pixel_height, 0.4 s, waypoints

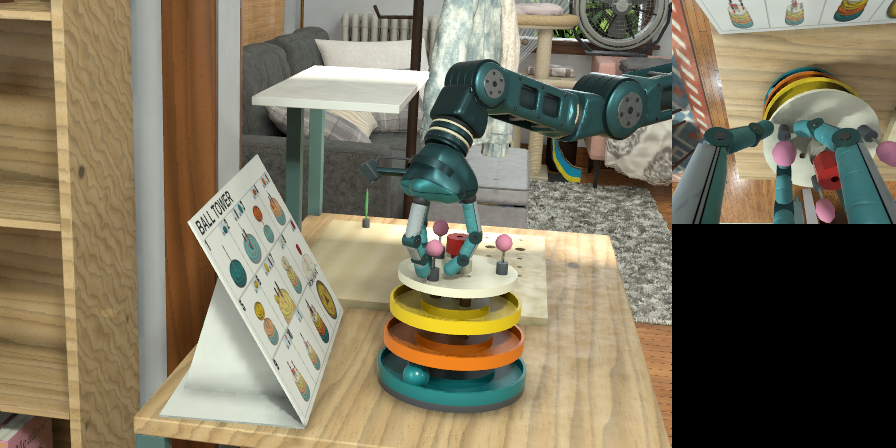R 142 394 1237, -1 100 0, 64 0 77, 27, tips 0 -23 153, 19 11 152, -19 11 152. Base. Camera 585, 1 27 96, 100 -3 0

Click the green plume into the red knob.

R433232232500501499507t500497500i503501500m496502500 B500500500
